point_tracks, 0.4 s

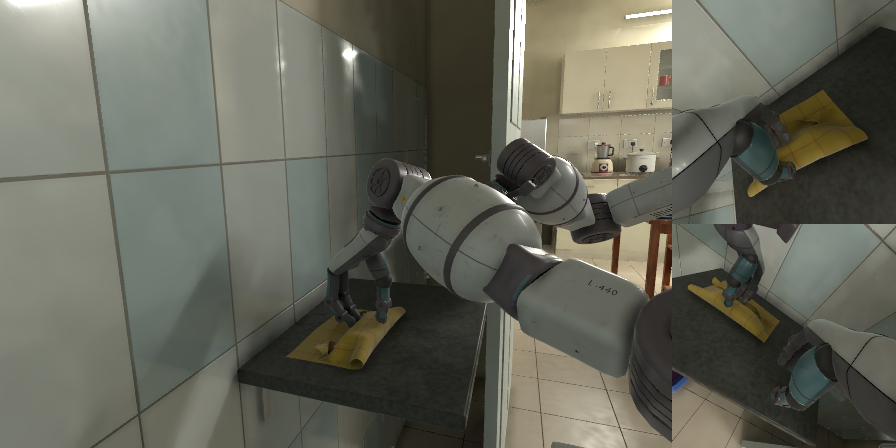R 268 99 895, 3 98 18, -93 -4 35, 41, tips 21 27 154, 33 89 155, 9 88 154. L 56 168 783, 21 97 9, 89 -15 -43, 36, tips 21 -30 153, 33 -86 155, 9 -86 155. Base. Camera 356, -4 -98 -17
0: (461.9, 214.1, 0.873)
1: (475.5, 270.6, 0.884)
2: (446.0, 268.4, 0.906)
3: (0.021, 0.027, 0.154)
4: (0.033, 0.089, 0.155)
5: (0.009, 0.088, 0.154)
10: (352.0, 250.5, 0.773)
11: (378.9, 311.8, 0.771)
12: (351.5, 313.5, 0.795)
13: (0.021, -0.030, 0.153)
14: (0.033, -0.086, 0.155)
15: (0.009, -0.086, 0.155)
base: (0.000, 0.000, 0.000)

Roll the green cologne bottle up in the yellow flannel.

0: (462.1, 214.0, 0.873)
1: (475.7, 270.5, 0.884)
2: (446.0, 268.3, 0.906)
3: (0.021, 0.028, 0.154)
5: (0.009, 0.089, 0.154)
10: (379.2, 250.8, 0.750)
11: (387.1, 316.4, 0.766)
12: (359.1, 309.3, 0.787)
14: (0.033, -0.085, 0.154)
15: (0.010, -0.085, 0.155)
